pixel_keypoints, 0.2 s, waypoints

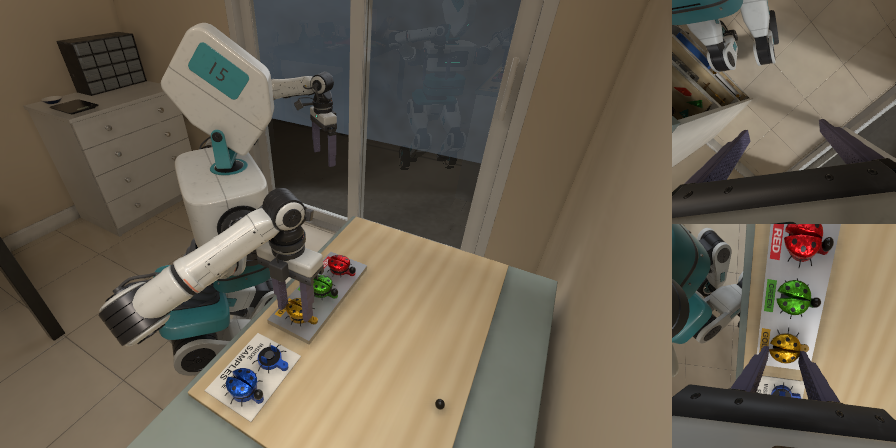R -89 184 802, 1 81 58, 86 29 -42, 55. L -44 -254 1361, 1 81 58, -42 -52 74, 128. Base. Camera 672, -1 -81 -58

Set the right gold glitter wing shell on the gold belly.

R454563502444613503474635499 L486350500 B500500500
